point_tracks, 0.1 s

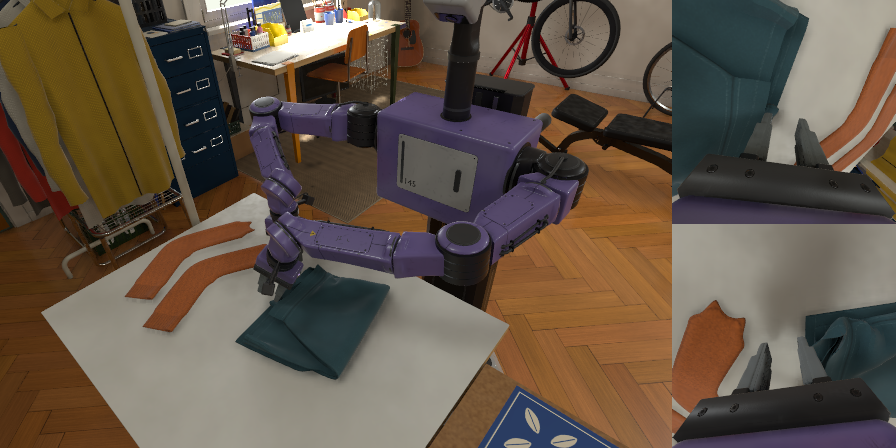R -119 87 1089, 3 82 58, 89 23 -38, 38. L -155 157 992, -29 65 71, -87 -48 8, 34. Base. Camera 1567, -5 -80 -60
0: (284.4, 218.4, 1.019)
1: (279.8, 253.3, 1.100)
2: (298.7, 259.2, 1.078)
10: (279.8, 259.6, 0.907)
11: (260.1, 283.6, 0.994)
12: (279.7, 294.7, 0.989)
base: (0.000, 0.000, 0.000)

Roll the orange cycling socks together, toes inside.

0: (283.6, 217.7, 1.019)
1: (279.0, 252.6, 1.100)
2: (298.0, 258.5, 1.078)
10: (279.6, 259.7, 0.905)
11: (259.6, 283.4, 0.992)
12: (279.2, 294.7, 0.988)
